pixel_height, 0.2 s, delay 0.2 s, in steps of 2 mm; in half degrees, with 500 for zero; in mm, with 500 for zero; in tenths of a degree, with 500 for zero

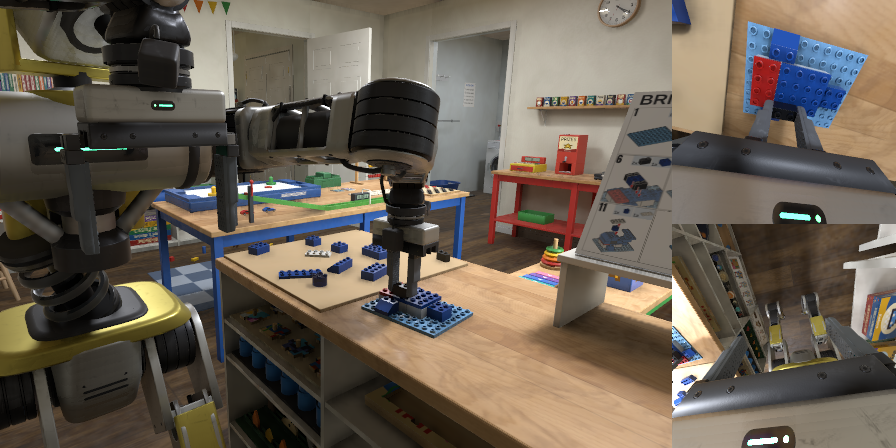R -155 96 386, 0 100 0, -78 0 -63, 110. L 123 292 747, 0 100 0, 70 0 -72, 30. Base. Camera 1144, 0 23 97, 100 -1 0

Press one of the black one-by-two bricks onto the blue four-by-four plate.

R163227524 L401292420500500500490 B500500500
